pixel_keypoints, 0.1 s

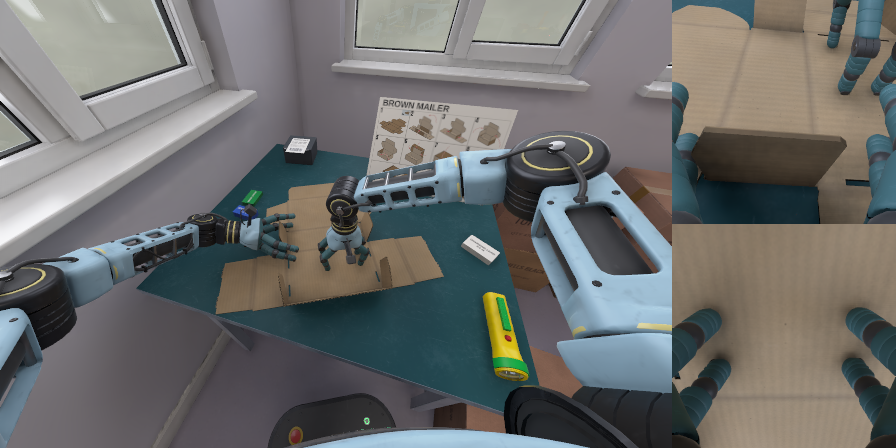R 19 96 617, 0 68 73, -98 13 -12, 74, tips 19 -45 130, 19 45 130, -19 48 131, -19 -45 130. L -128 34 638, 94 8 34, 20 67 -72, 112, tips 19 66 131, 19 -66 131, -19 -66 131, -19 66 131. Base. Head -9 47. Camera 534, 0 -68 -73

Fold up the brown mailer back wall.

R508513519521551515491558516t500502500i500499501m500499500r500502501 L409515489456545484453496487t500499500i500500500m500501500r500501500 B500500500
